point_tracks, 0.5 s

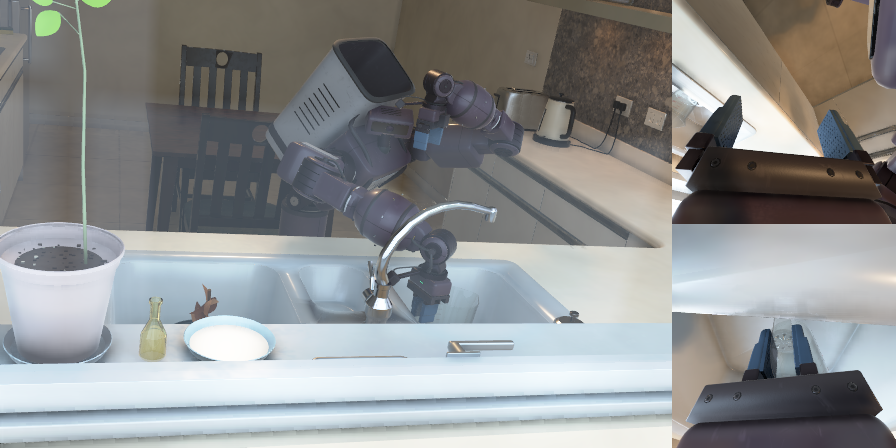R 203 211 1769, -17 92 35, -50 -38 78, 22. L 267 -239 2204, -14 93 35, 49 -24 84, 94. Camera 919, 14 -93 -35
0: (432.5, 266.8, 1.727)
1: (427.0, 317.4, 1.752)
2: (416.6, 308.9, 1.785)
10: (434.1, 100.9, 2.162)
11: (433.8, 138.5, 2.251)
12: (418.5, 144.2, 2.156)

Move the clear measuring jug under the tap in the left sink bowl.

0: (429.0, 261.7, 1.751)
1: (418.7, 309.2, 1.784)
2: (418.5, 305.4, 1.803)
10: (434.1, 100.9, 2.162)
11: (433.8, 138.5, 2.252)
12: (418.5, 144.1, 2.156)
